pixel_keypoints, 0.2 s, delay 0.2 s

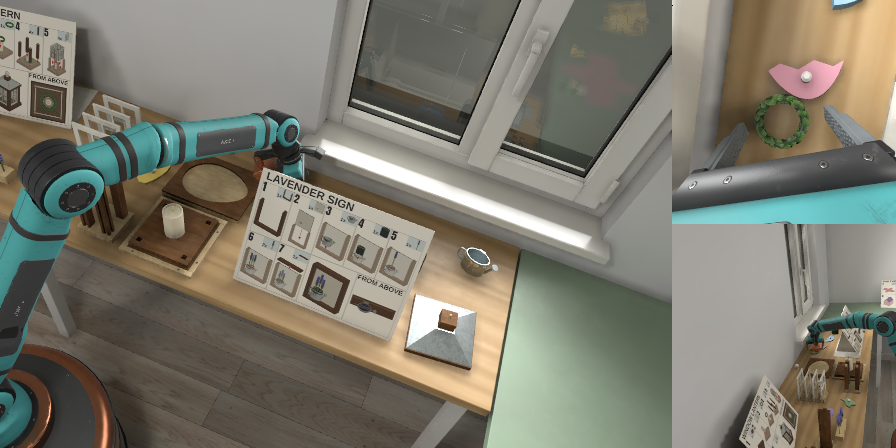R -90 -105 1586, 25 61 75, 2 77 -64, 106. Base. Camera 1953, 15 -63 -76

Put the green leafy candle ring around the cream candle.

R455403506468423505467471506 B500500500
